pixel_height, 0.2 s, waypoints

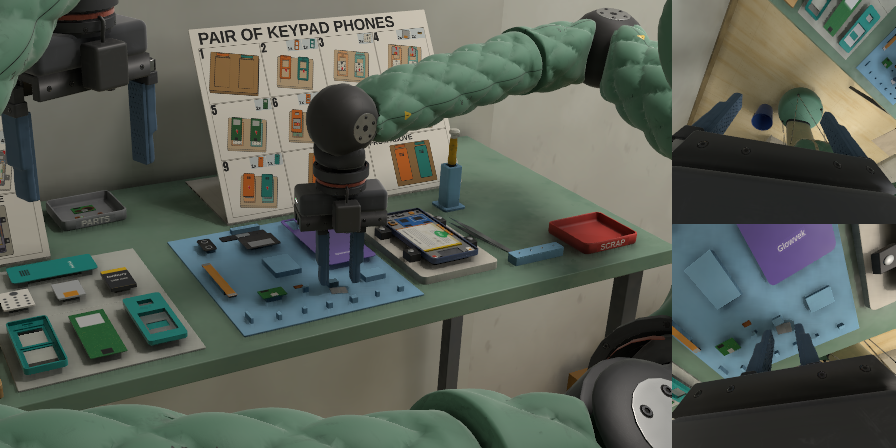R 19 578 1135, 1 100 0, 98 -1 21, 30. L -205 302 784, 0 100 0, 64 0 77, 110. Camera 604, 1 41 91, 100 -3 0

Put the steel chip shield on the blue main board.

R338275021 L087165302500500500500
